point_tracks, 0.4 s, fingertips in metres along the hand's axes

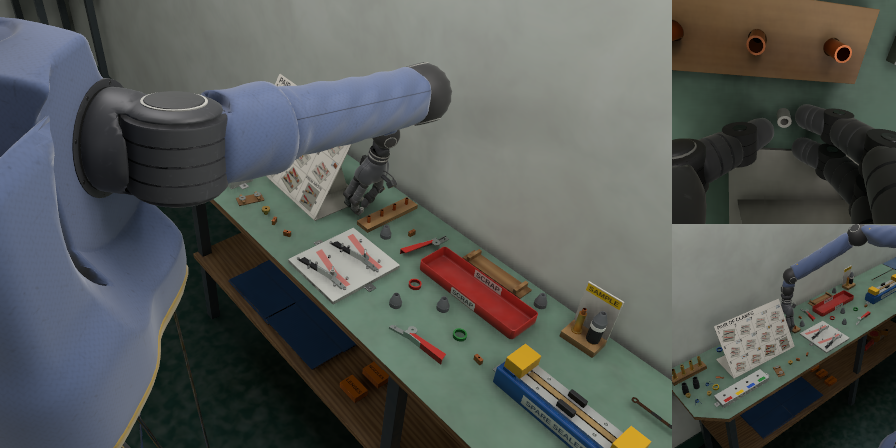R 74 -60 1894, -24 70 68, -75 31 -59, 16, tips 0 -20 176, 15 19 178, -15 18 178. Base. Camera 1163, 2 -78 -63
0: (370.7, 173.0, 1.813)
1: (364.0, 201.3, 1.905)
2: (355.3, 204.8, 1.884)
3 thumb: (0.000, -0.020, 0.176)
4 index: (0.015, 0.019, 0.178)
5 middle: (-0.015, 0.018, 0.178)
base: (0.000, 0.000, 0.000)

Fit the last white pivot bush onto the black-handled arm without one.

0: (370.6, 173.4, 1.814)
1: (362.1, 202.3, 1.901)
2: (356.8, 204.4, 1.889)
3 thumb: (0.000, -0.013, 0.177)
4 index: (0.015, 0.010, 0.178)
5 middle: (-0.015, 0.010, 0.178)
